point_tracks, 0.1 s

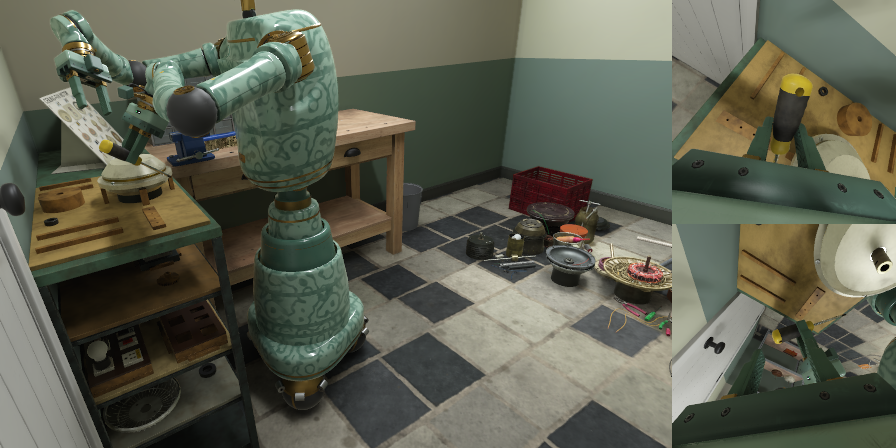R -582 -284 993, 33 94 -12, 35 -1 94, 56. L -506 -166 1003, -44 90 1, -77 -38 52, 31. Base. Camera 1237, -5 -91 -42
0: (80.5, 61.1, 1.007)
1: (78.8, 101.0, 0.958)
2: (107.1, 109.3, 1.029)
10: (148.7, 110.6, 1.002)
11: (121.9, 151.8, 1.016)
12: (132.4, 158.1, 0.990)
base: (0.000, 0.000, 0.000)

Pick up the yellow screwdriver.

0: (80.0, 61.3, 1.008)
1: (78.0, 101.0, 0.957)
2: (106.5, 109.4, 1.028)
10: (147.9, 112.0, 0.995)
11: (117.7, 150.3, 1.010)
12: (121.3, 155.2, 0.981)
